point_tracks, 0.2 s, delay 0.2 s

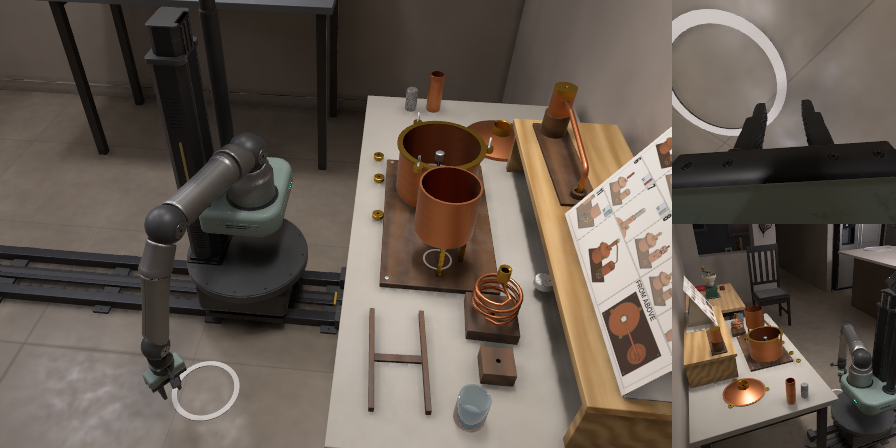R -494 498 1664, -1 75 67, -72 46 -52, 38. Base. Camera 1596, 1 -75 -67
0: (162.2, 366.2, 1.584)
1: (178.5, 383.4, 1.680)
2: (161.7, 395.2, 1.649)
base: (0.000, 0.000, 0.000)

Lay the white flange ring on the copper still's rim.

0: (165.7, 374.3, 1.612)
1: (181.6, 390.6, 1.708)
2: (165.1, 402.5, 1.677)
